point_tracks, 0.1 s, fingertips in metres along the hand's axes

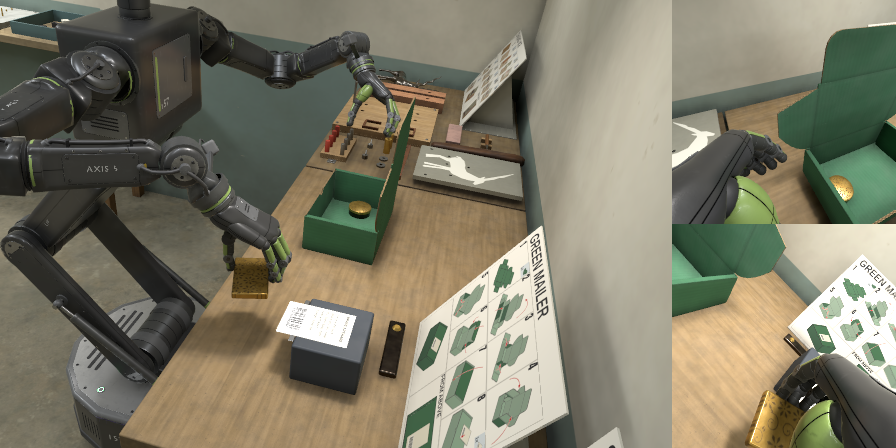R -135 70 920, -9 83 55, 100 7 6, 53, tips 15 6 124, 21 73 125, 4 75 125, -13 77 122, -27 88 110. L 82 -241 1349, -30 96 -2, -93 -28 25, 80, tips 15 1 124, 21 -94 125, 4 -94 125, -12 -94 122, -27 -96 107. Base. Camera 1507, 10 -84 -54
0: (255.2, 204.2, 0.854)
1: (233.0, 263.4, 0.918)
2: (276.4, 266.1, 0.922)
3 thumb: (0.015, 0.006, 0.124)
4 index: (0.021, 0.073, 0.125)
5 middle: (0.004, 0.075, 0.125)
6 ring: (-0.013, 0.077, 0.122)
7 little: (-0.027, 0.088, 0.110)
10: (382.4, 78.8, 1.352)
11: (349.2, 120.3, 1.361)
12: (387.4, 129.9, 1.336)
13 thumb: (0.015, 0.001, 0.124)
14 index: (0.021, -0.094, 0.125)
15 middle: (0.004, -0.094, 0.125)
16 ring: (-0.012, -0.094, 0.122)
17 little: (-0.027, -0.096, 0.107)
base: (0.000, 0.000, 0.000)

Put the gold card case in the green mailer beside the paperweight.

0: (277.3, 186.3, 0.883)
1: (258.3, 244.2, 0.949)
2: (291.3, 248.7, 0.947)
3 thumb: (0.016, 0.035, 0.120)
4 index: (0.020, 0.059, 0.122)
5 middle: (0.004, 0.067, 0.123)
6 ring: (-0.013, 0.075, 0.121)
7 little: (-0.028, 0.089, 0.110)
10: (382.7, 79.1, 1.352)
11: (349.4, 120.5, 1.361)
12: (387.7, 130.1, 1.337)
17 little: (-0.027, -0.095, 0.106)
